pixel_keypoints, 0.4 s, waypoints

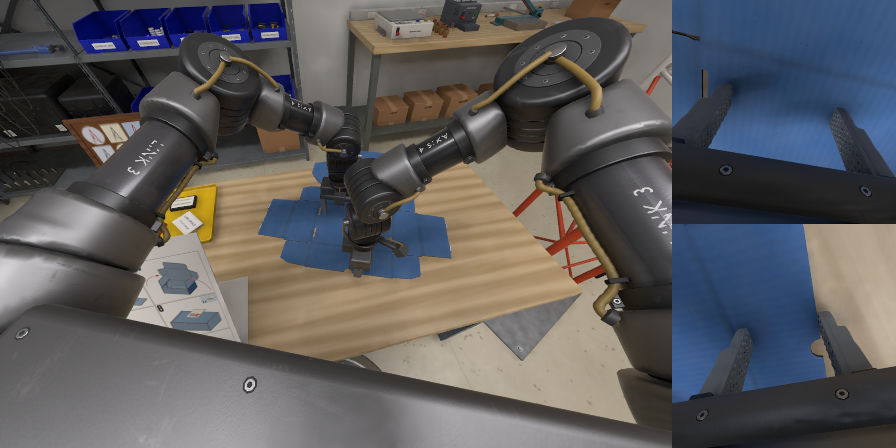R 62 101 605, 1 54 84, -15 83 -53, 61. L 15 -40 711, 0 59 81, 99 12 -9, 90. Base. Head 10 54. Camera 560, 0 -60 -80

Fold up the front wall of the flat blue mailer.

R527516502524531499521567506 L504445526522489521486482522 B500500500
